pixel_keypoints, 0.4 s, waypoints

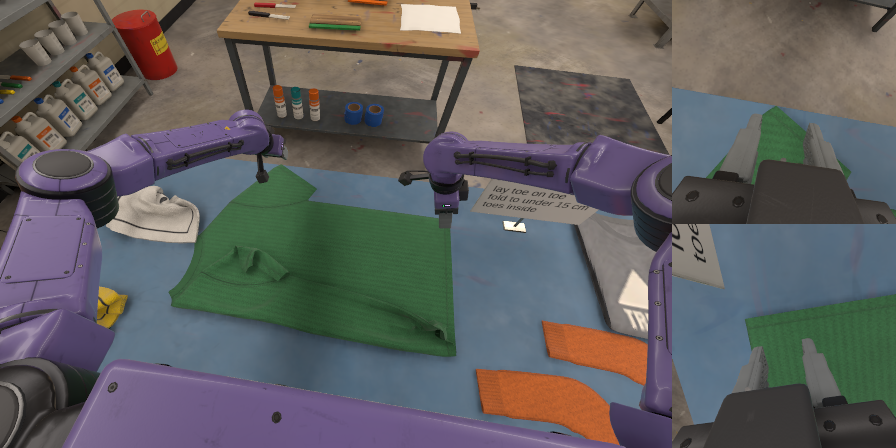R 272 -20 737, 27 56 79, -15 83 -53, 38. L -176 -205 854, 8 -2 100, 99 13 -8, 46. Base. Head 9 57. Camera 1542, 0 -54 -84

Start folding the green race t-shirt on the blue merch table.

R610454614 L434399596 B500500500 E500500
